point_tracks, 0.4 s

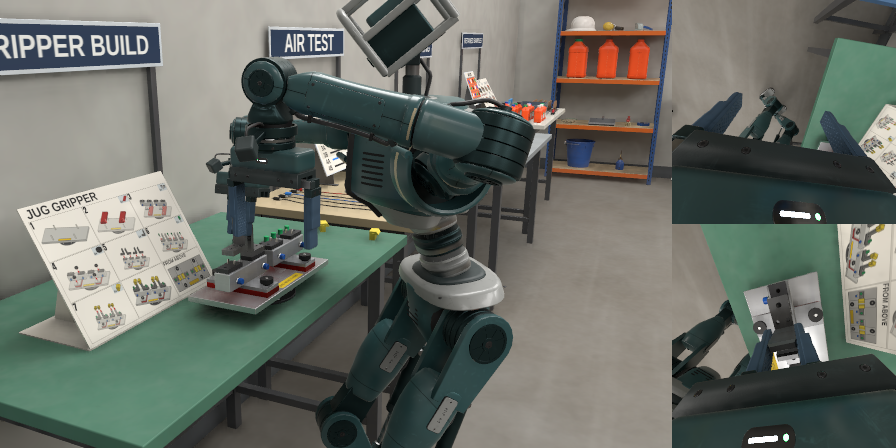R -208 11 1430, -8 99 7, -90 -11 42, 30. L -87 13 928, 0 96 27, -87 -14 48, 110. Base. Camera 578, 0 -96 -27
0: (242.6, 172.7, 1.421)
1: (248.3, 229.6, 1.420)
2: (229.0, 227.1, 1.441)
10: (271.0, 147.0, 0.895)
11: (236.1, 225.8, 0.959)
12: (312.7, 239.1, 0.897)
base: (0.000, 0.000, 0.000)

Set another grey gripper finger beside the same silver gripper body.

0: (237.5, 177.5, 1.405)
1: (237.5, 234.2, 1.410)
2: (229.3, 233.1, 1.419)
10: (271.0, 147.0, 0.895)
11: (236.1, 225.7, 0.959)
12: (312.7, 239.0, 0.897)
